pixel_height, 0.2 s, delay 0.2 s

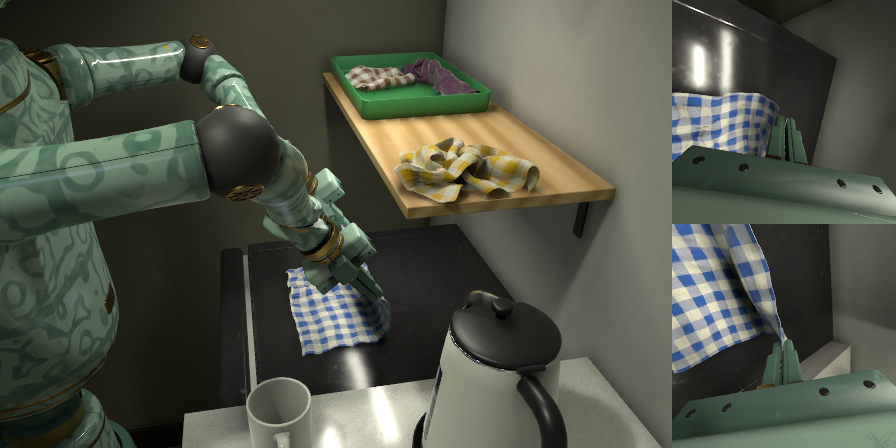R 55 562 777, 61 79 13, 77 -62 16, 2. L 5 559 1008, 58 77 26, 79 -61 6, 2. Base. Camera 679, -1 48 87, 100 1 0

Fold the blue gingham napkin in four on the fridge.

R372295109500500500503 L341227111500500500498 B500500500
